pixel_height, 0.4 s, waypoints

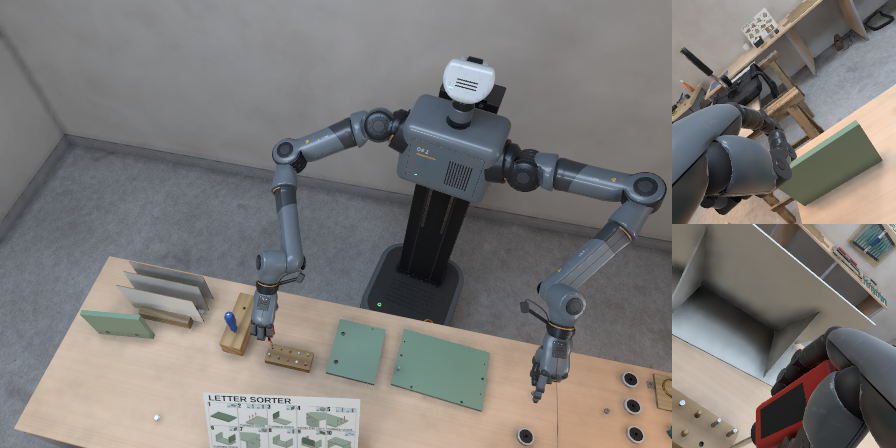R -196 1421 592, -3 100 -4, -22 -4 -97, 34, tips 0 18 121, 25 63 124, 6 73 125, -14 67 121. L 520 1297 406, -2 99 -14, 16 14 98, 0, tips 36 -77 95, 30 -110 121, 6 -40 65, -13 -38 59. Base. Camera 1638, 0 83 56, 100 0 0

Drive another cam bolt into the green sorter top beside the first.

R268321257500500500486t515545484i499477490m500481493r501493498 L538375342500500500500 B500500500
